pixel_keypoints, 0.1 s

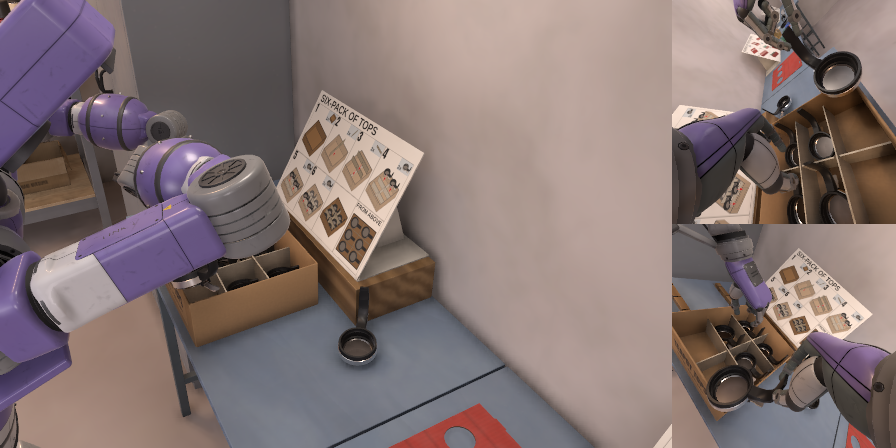R -235 41 1065, 0 85 53, 62 -41 66, 7, tips 15 31 124, 17 62 125, 6 45 62, -10 42 56. L -251 -14 1271, 15 72 68, -76 -35 54, 23, tips 15 -20 124, 15 -73 125, 7 -43 74, -10 -40 66. Base. Camera 859, 0 -84 -54

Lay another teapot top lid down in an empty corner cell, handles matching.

R358433527362519529372514522t502517494i502483494m500500500r500500500 L369427500380485499391493502t500500500i500501500m500500500r500500500 B500500500
